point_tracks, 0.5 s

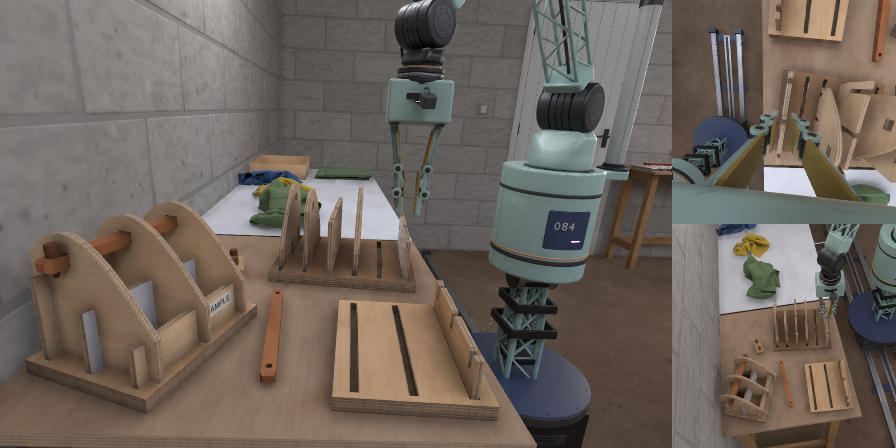R 152 -43 826, -4 96 26, -99 -6 8, 21. Camera 338, 4 -96 -28
0: (413.2, 143.6, 0.794)
1: (417.7, 202.7, 0.825)
2: (398.0, 201.6, 0.828)

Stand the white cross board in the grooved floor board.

0: (411.0, 150.0, 0.810)
1: (415.4, 207.6, 0.842)
2: (396.1, 206.4, 0.845)
